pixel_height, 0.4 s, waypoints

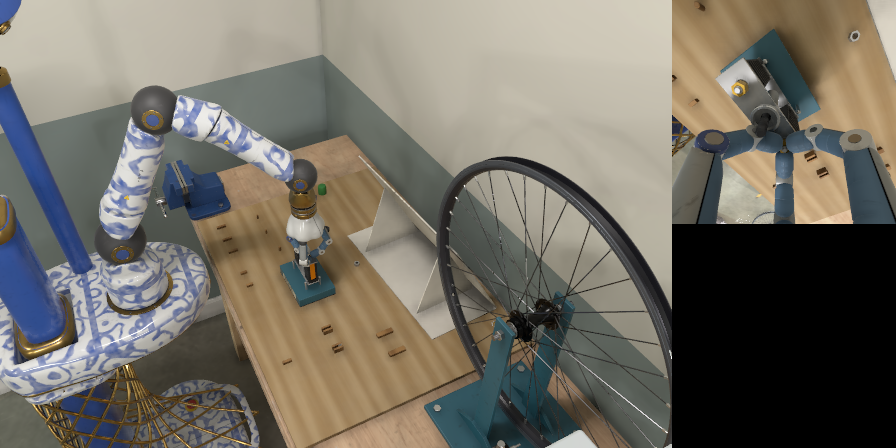R -110 1007 1021, 0 100 -1, 79 0 -62, 6, tips 0 -10 133, 10 5 132, -9 6 133. Base. Camera 1140, -3 66 75, 100 4 0

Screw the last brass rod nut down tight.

R308258132501454500504t500497500i502501500m497501500 B500500500
